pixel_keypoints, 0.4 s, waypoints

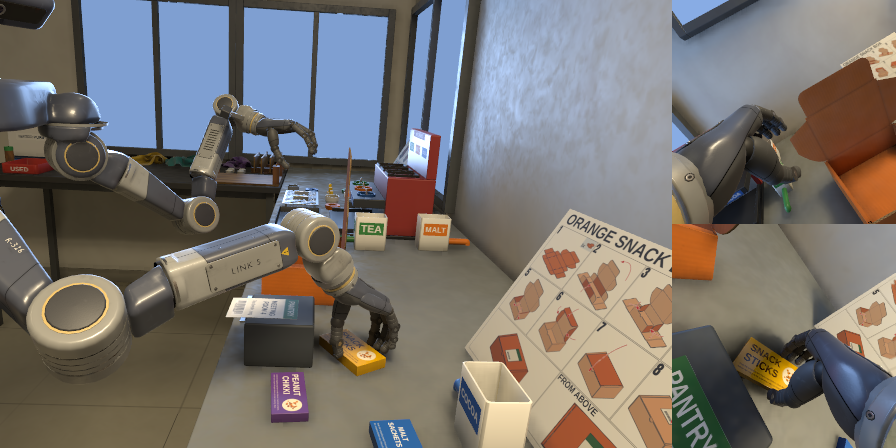R 36 201 810, -6 97 25, 84 -9 54, 55, tips 15 10 125, 21 79 125, 4 81 125, -13 82 122, -27 84 109. L -97 -172 1242, 48 88 -5, -85 47 22, 62, tips 15 -8 125, 21 -86 126, 4 -86 126, -12 -86 121, -27 -88 109. Base. Camera 1204, 6 -97 -25

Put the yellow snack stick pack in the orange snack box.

R525588504505693509534681498t500507500i500496500m500499500r500494499l500492500 L440338500447412501476386499t500500500i500500500r500500500l500500500 B500500500
